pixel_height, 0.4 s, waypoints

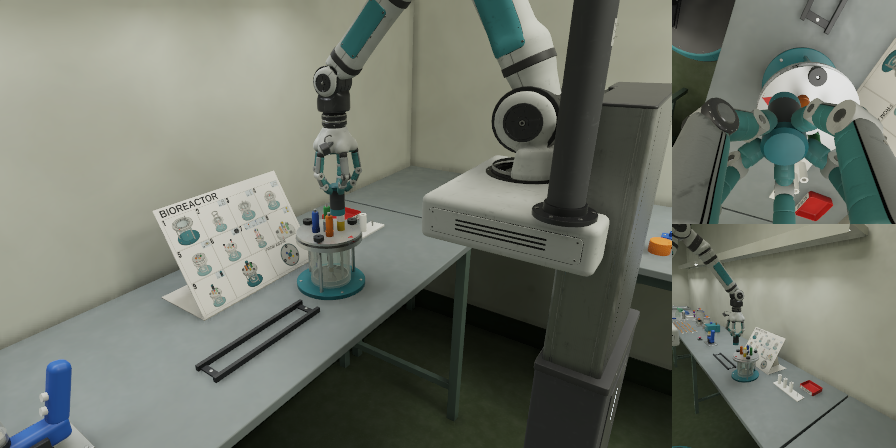R -12 367 1136, 0 100 0, -39 0 92, 31, tips 0 -23 146, 23 -8 146, 14 19 146, -14 19 146, -22 -7 146. Base. Camera 673, -1 38 92, 100 4 0

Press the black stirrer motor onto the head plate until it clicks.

R326179303500500500486t500520489i472510482m484476482r516476483l528510482 B500500500
